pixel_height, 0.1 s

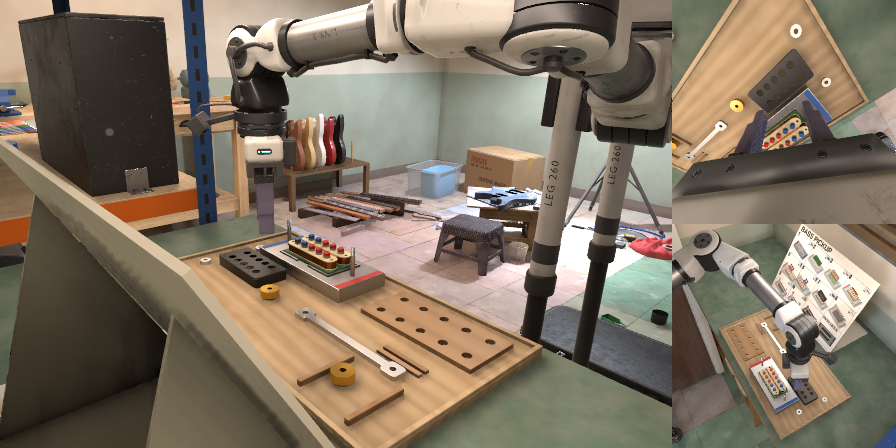R -98 227 689, 1 100 1, -18 -1 98, 50. Camera 316, 0 32 95, 100 -1 0

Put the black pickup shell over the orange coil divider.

R252228074500454501540
